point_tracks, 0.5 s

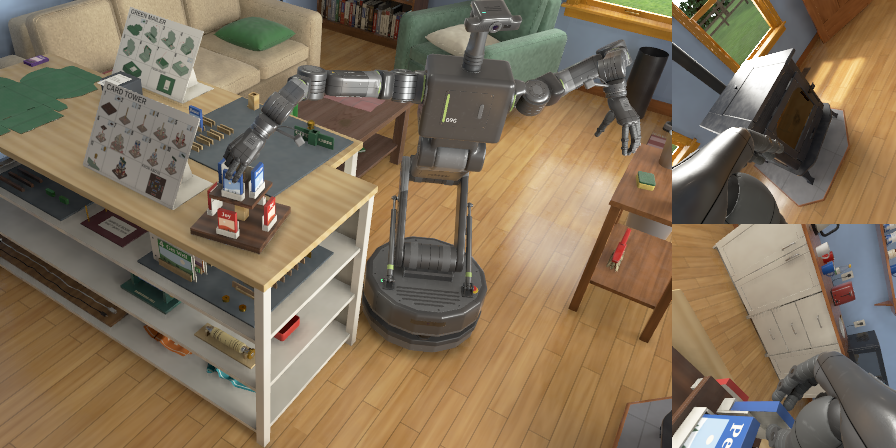R -284 -141 1749, -49 59 64, -37 52 -77, 22, tips 15 28 124, 24 65 126, 6 65 126, -10 41 62, -22 40 57. L 852 -253 1903, -7 79 60, -44 -57 69, 96, tips 15 12 123, 21 -106 124, 4 -106 125, -13 -107 122, -28 -104 102. Base. Camera 1183, 7 -79 -60
0: (252.2, 145.2, 1.672)
1: (238.6, 170.1, 1.765)
2: (231.4, 176.9, 1.733)
3: (0.015, 0.028, 0.124)
4: (0.024, 0.065, 0.126)
5: (0.006, 0.065, 0.126)
6: (-0.010, 0.041, 0.062)
7: (-0.022, 0.040, 0.057)
10: (624.7, 105.9, 1.831)
11: (597.1, 132.5, 1.943)
12: (625.4, 150.4, 1.863)
13: (0.015, 0.012, 0.123)
14: (0.021, -0.106, 0.124)
15: (0.004, -0.106, 0.125)
16: (-0.013, -0.107, 0.122)
17: (-0.028, -0.104, 0.102)
base: (0.000, 0.000, 0.000)

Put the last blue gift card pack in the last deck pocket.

0: (252.0, 118.9, 1.624)
1: (238.4, 145.7, 1.719)
2: (230.2, 152.8, 1.684)
3: (0.015, 0.027, 0.124)
4: (0.024, 0.067, 0.126)
5: (0.006, 0.067, 0.126)
6: (-0.010, 0.041, 0.065)
7: (-0.021, 0.039, 0.059)
